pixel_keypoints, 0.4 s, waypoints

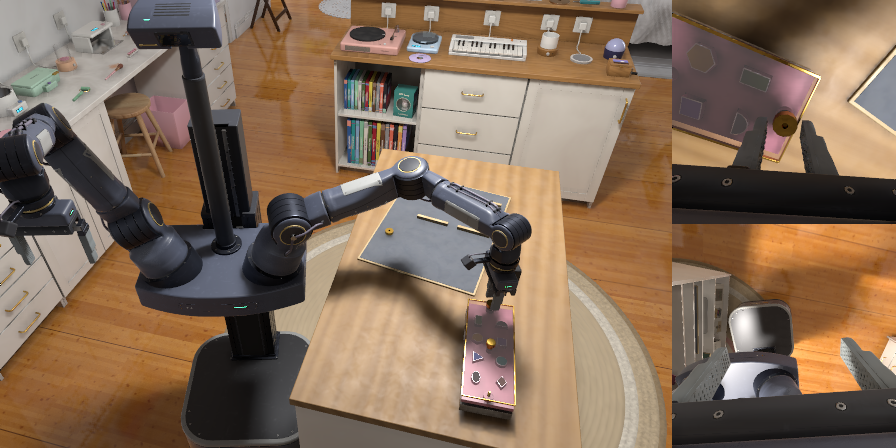R -523 62 1020, 1 76 65, -100 2 0, 110. L 391 188 1336, 1 76 65, -6 -65 76, 32. Base. Camera 1983, -1 -76 -65

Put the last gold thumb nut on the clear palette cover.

R202473500260546500192548500 L630510551616551547631572549 B500500500
